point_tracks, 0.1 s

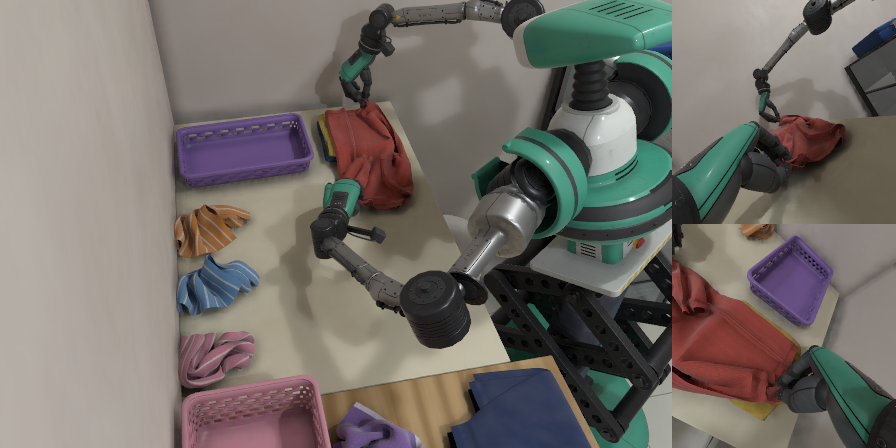R 70 -322 1678, 28 66 70, -94 34 7, 0, tips 14 44 124, 22 51 126, 4 50 126, -13 47 121, -28 49 110. L 48 -50 1467, 23 12 97, -11 99 -9, 0, tips 14 -44 122, 21 -56 126, 4 -54 125, -13 -49 122, -28 -51 109. Base. Camera 1772, 0 -72 -69
0: (349.7, 60.3, 1.594)
1: (365.7, 97.4, 1.677)
2: (358.5, 100.1, 1.678)
3: (0.014, 0.044, 0.124)
4: (0.022, 0.051, 0.126)
5: (0.004, 0.050, 0.126)
6: (-0.013, 0.047, 0.121)
7: (-0.028, 0.049, 0.110)
10: (345.1, 192.2, 1.351)
11: (355.9, 205.2, 1.466)
12: (356.8, 196.5, 1.468)
13: (0.014, -0.044, 0.122)
14: (0.021, -0.056, 0.126)
15: (0.004, -0.054, 0.125)
16: (-0.013, -0.049, 0.122)
17: (-0.028, -0.051, 0.109)
base: (0.000, 0.000, 0.000)

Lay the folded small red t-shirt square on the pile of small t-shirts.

0: (349.7, 60.3, 1.594)
1: (365.7, 97.4, 1.677)
2: (358.4, 100.1, 1.678)
3: (0.018, 0.066, 0.114)
4: (0.020, 0.037, 0.120)
5: (0.005, 0.043, 0.122)
6: (-0.013, 0.047, 0.122)
10: (345.4, 189.9, 1.351)
11: (356.2, 203.1, 1.466)
12: (357.2, 194.4, 1.468)
13: (0.015, -0.038, 0.123)
14: (0.021, -0.057, 0.125)
15: (0.004, -0.059, 0.125)
16: (-0.013, -0.060, 0.122)
17: (-0.028, -0.059, 0.109)
